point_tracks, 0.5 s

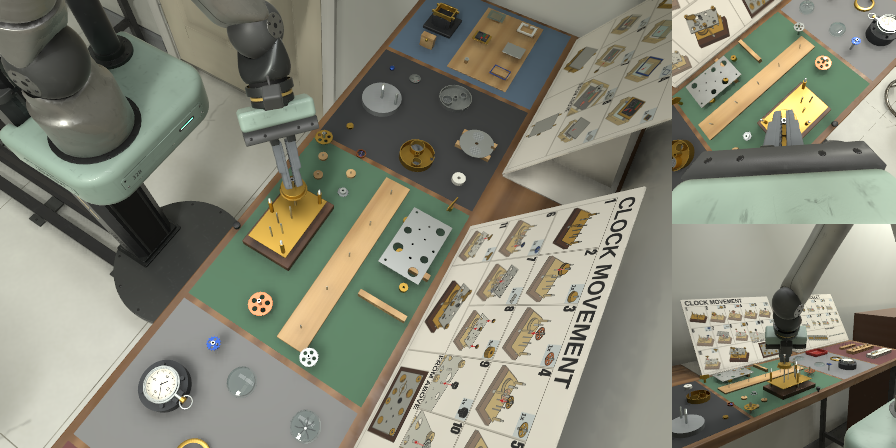R -69 -71 738, 18 88 43, -95 27 -15, 6. Base. Camera 1586, 1 -46 -89
0: (272.7, 102.6, 0.686)
1: (298.9, 176.1, 0.740)
2: (283.2, 180.3, 0.736)
base: (0.000, 0.000, 0.000)

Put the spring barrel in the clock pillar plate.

0: (274.0, 108.0, 0.695)
1: (298.0, 180.4, 0.750)
2: (285.9, 183.7, 0.747)
